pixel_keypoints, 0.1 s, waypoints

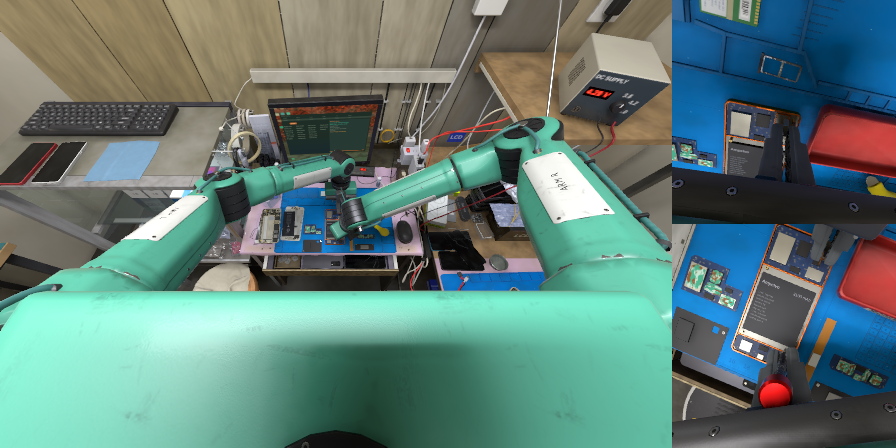R 23 33 799, -15 29 95, 84 -47 27, 6. L 18 -57 879, 1 66 75, 100 -5 3, 4. Base. Head 0 60. Camera 765, 0 -49 -87

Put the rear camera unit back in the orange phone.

R512499503503514505507512501 L504440495504476495501476496 B500500500 E498499
